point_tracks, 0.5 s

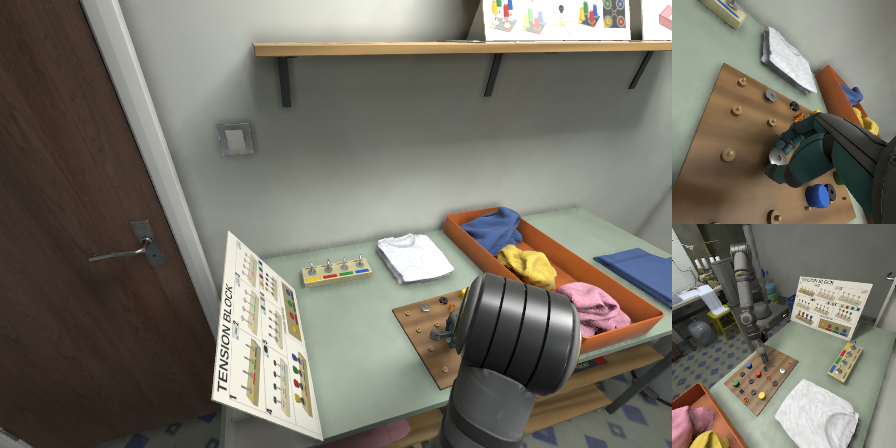R 299 298 728, 0 83 55, 28 -53 80, 22, tips 13 22 104, 20 55 105, 5 57 104. Base. Camera 1483, 0 -83 -56
0: (461.5, 307.1, 0.661)
1: (450.5, 344.9, 0.711)
2: (449.8, 331.1, 0.744)
3: (0.013, 0.022, 0.104)
4: (0.020, 0.055, 0.105)
5: (0.005, 0.057, 0.104)
base: (0.000, 0.000, 0.000)

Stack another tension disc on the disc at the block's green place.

0: (458.0, 274.8, 0.640)
1: (447.1, 313.8, 0.696)
2: (446.0, 305.3, 0.717)
3: (0.014, 0.030, 0.102)
4: (0.019, 0.051, 0.104)
5: (0.005, 0.053, 0.103)
